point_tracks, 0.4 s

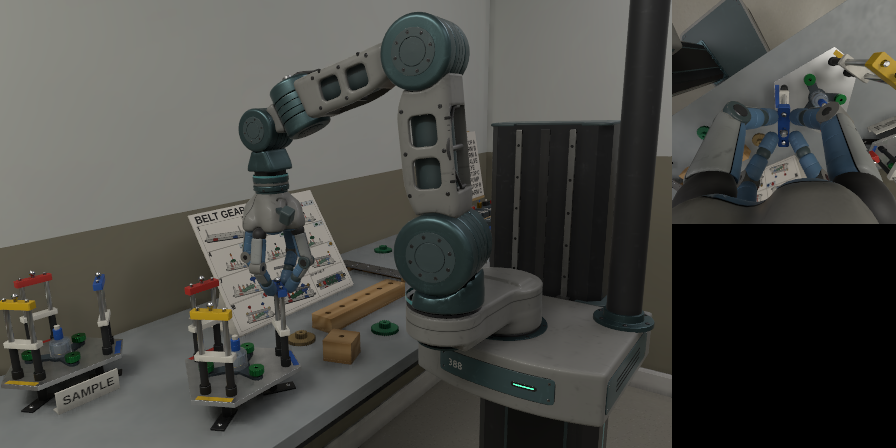R -101 100 906, 4 98 21, -91 -5 42, 27, tips 0 -24 157, 23 0 157, 0 23 158, -24 0 157. Base. Camera 492, -4 -98 -22
0: (272.2, 213.1, 0.881)
1: (288.8, 282.2, 0.896)
2: (265.4, 279.5, 0.916)
3: (0.000, -0.024, 0.157)
4: (0.023, 0.000, 0.157)
5: (0.000, 0.023, 0.158)
6: (-0.024, 0.000, 0.157)
base: (0.000, 0.000, 0.000)

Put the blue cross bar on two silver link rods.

0: (276.4, 186.4, 0.871)
1: (302.5, 257.6, 0.879)
2: (260.4, 253.7, 0.914)
3: (0.000, -0.041, 0.157)
4: (0.041, 0.000, 0.157)
5: (0.000, 0.041, 0.157)
6: (-0.041, 0.000, 0.157)
